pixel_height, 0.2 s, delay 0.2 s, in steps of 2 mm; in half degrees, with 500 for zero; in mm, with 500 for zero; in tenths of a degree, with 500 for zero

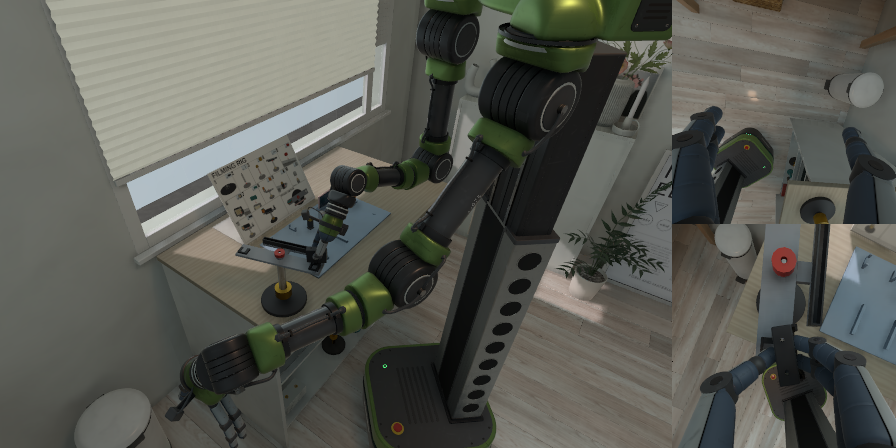R -47 767 877, -33 93 12, 15 -8 99, 14, tips 0 -15 145, 12 16 147, -12 17 146. L -242 783 406, -9 99 -4, -84 -6 54, 126, tips 0 75 145, 12 -74 147, -12 -74 147. Base. Camera 1803, 1 60 80, 100 -1 0

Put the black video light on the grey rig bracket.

R315252517499518501486t500523489i500477490m500480491 L208414510 B500500500
